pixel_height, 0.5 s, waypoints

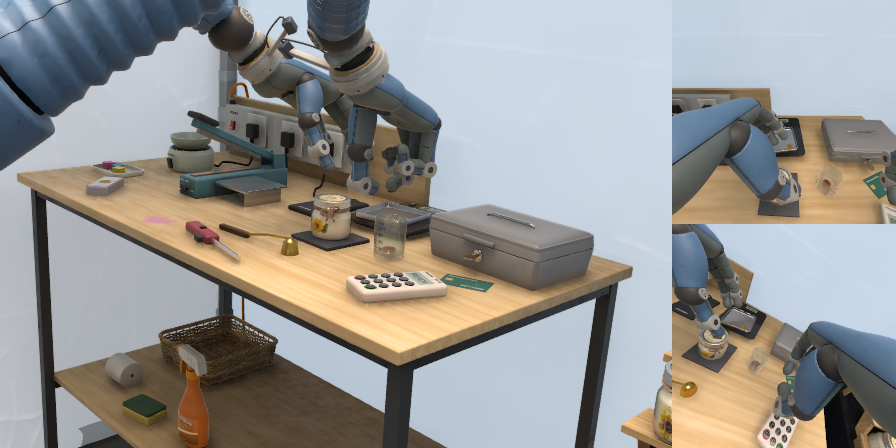R 94 309 1314, -1 100 6, 78 -3 62, 7, tips 29 51 176, 32 99 179, 11 70 120, -18 65 106. L 28 291 1524, 43 87 -26, -52 0 -85, 96, tips 26 -14 198, 41 -136 200, 11 -135 199, -18 -65 107. Camera 459, 1 27 96, 100 -5 0

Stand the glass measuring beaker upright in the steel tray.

R376212134494496498501t500500500i500501500m500500499r500500500 L375188124500502500499t500500500i500501500m500500500r500500500
